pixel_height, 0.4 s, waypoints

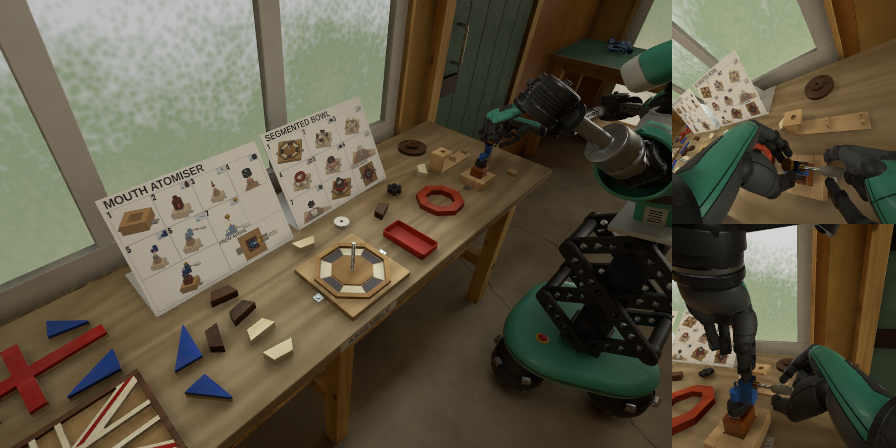R 579 654 1277, -74 63 -23, -58 -42 70, 9, tips 15 30 125, 15 64 125, 7 44 74, -10 40 66, -22 39 59. L 534 627 1236, 1 100 0, 97 -1 -24, 18, tips 15 -30 124, 23 -64 125, 6 -63 126, -10 -40 66, -21 -39 60. Base. Camera 789, 1 63 78, 100 -1 0

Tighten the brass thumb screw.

R498140135500499500491t500505500i501492500m500500499r500500499l500500500 L490138161500502500482t500499500i500506500m500503499r500500500l500500500 B500500500
